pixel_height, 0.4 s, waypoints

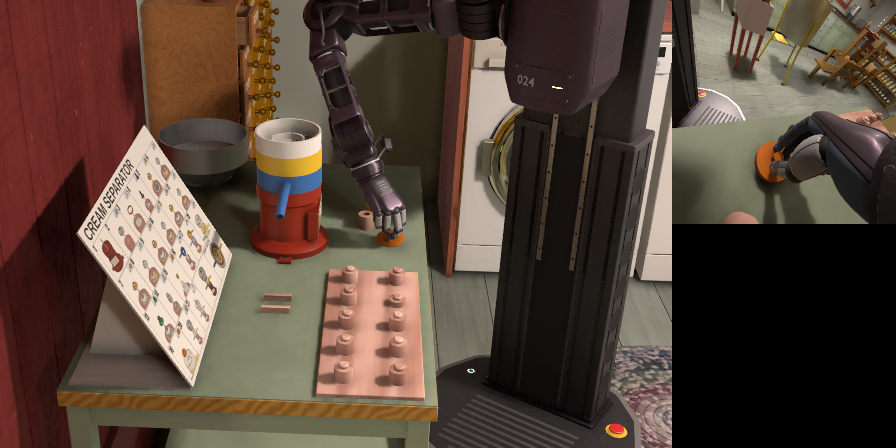R 118 874 1691, 3 99 15, 60 10 -79, 9, tips 13 29 105, 20 51 106, 6 50 105, -8 34 56, -18 33 50. Base. Camera 892, 1 45 89, 100 -2 0

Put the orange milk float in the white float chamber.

R388212056500500500491t501512496i499493498m499494497r500500496l500500497 B500500500
